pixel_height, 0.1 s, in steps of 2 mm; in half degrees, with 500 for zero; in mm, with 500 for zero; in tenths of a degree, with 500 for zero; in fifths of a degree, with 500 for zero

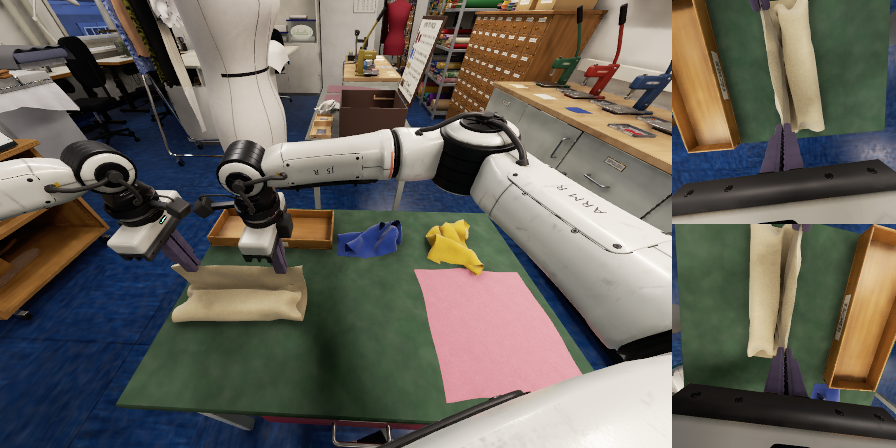R -124 414 303, 1 100 9, 4 -9 100, 2. L -326 412 307, 0 100 10, -4 10 -99, 2. Base. Head -17 43. Camera 1299, 0 68 73, 100 0 0

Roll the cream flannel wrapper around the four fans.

R277273445502500500499 L184271446502500500501 B500500500
